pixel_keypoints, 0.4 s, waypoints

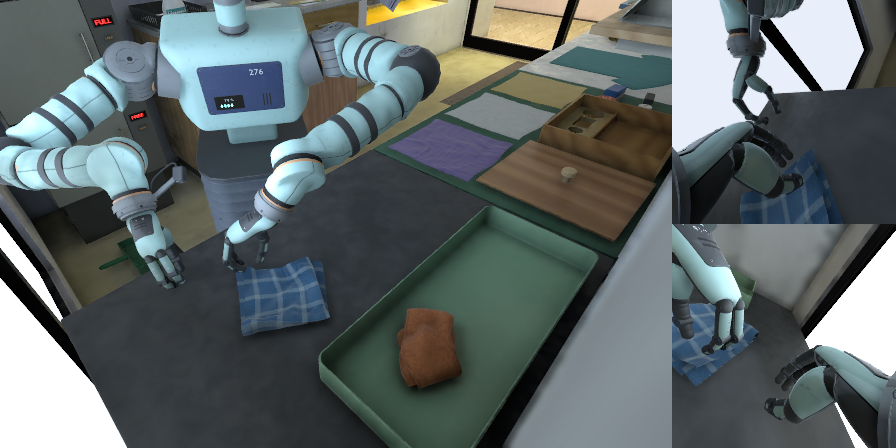R -267 84 642, 27 75 61, 26 55 -79, 20, tips 13 23 104, 18 56 105, 3 55 105. L -152 65 671, 0 76 64, 92 -25 30, 19, tips 13 -23 104, 18 -55 105, 3 -55 105. Base. Camera 1310, -1 -76 -65

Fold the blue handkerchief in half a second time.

R302493500345557508342588492t500493500i500507500m500507500 L440456528447533527423546503t500505500i500495500m500495500 B500500500
